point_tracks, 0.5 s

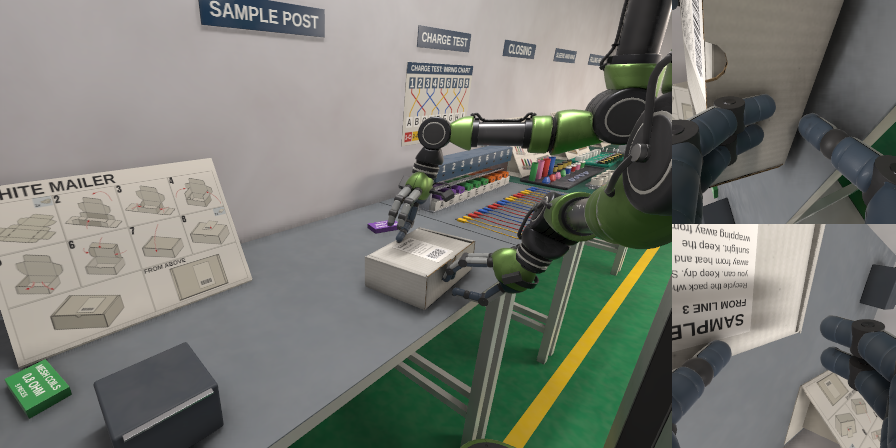R 143 9 823, -47 83 -30, -26 -46 -85, 58, tips 0 -44 146, 12 31 146, -12 32 146. L 250 125 756, -76 32 57, 45 89 9, 19, tips 0 18 145, 12 -14 146, -12 -21 148. Base. Camera 432, 0 -93 -37
0: (418.6, 185.0, 0.859)
1: (399.3, 234.4, 0.856)
2: (395.6, 219.0, 0.790)
3: (0.000, -0.044, 0.146)
4: (0.012, 0.031, 0.146)
5: (-0.012, 0.032, 0.146)
10: (514.0, 268.4, 0.687)
11: (458.3, 290.7, 0.757)
12: (450.6, 274.6, 0.754)
13: (0.000, 0.018, 0.145)
14: (0.012, -0.014, 0.146)
15: (-0.012, -0.021, 0.148)
base: (0.000, 0.000, 0.000)

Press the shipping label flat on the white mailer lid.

0: (416.8, 186.7, 0.862)
1: (398.4, 234.6, 0.849)
2: (394.5, 222.2, 0.799)
3: (0.000, -0.035, 0.146)
4: (0.012, 0.032, 0.146)
10: (510.6, 265.9, 0.692)
11: (457.6, 292.4, 0.762)
12: (446.4, 269.8, 0.758)
13: (0.000, 0.019, 0.145)
14: (0.012, -0.038, 0.151)
15: (-0.012, -0.027, 0.149)
